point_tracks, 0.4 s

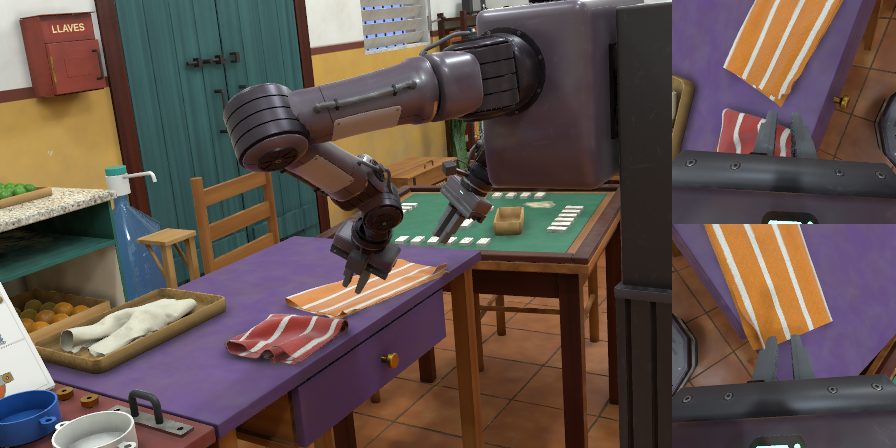R 229 23 1718, -50 80 33, -42 -55 72, 15. L 33 108 1455, -19 66 73, 87 46 -18, 15. Base. Camera 1341, -11 -96 -24
0: (471.2, 188.4, 1.679)
1: (444.8, 238.2, 1.706)
2: (436.5, 229.2, 1.731)
10: (367.6, 239.8, 1.368)
11: (361.4, 286.4, 1.452)
12: (344.7, 277.5, 1.459)
base: (0.000, 0.000, 0.000)

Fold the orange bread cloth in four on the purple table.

0: (469.9, 187.8, 1.677)
1: (443.8, 237.8, 1.704)
2: (435.7, 228.9, 1.730)
10: (367.6, 238.7, 1.367)
11: (361.4, 285.6, 1.451)
12: (344.6, 276.8, 1.457)
